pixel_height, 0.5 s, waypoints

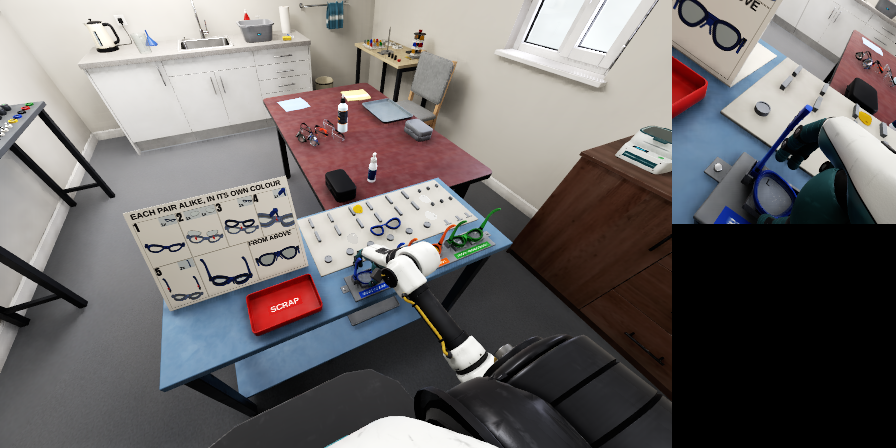R 86 664 411, -19 98 -3, -51 -7 86, 53, tips 15 13 124, 24 81 126, 6 81 125, -10 40 66, -22 40 59. Base. Head -23 47. Camera 714, 0 73 68, 100 0 0

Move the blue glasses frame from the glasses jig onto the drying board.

R364275031500500500499t500500500m500500500r500500500l500500500 B500500500
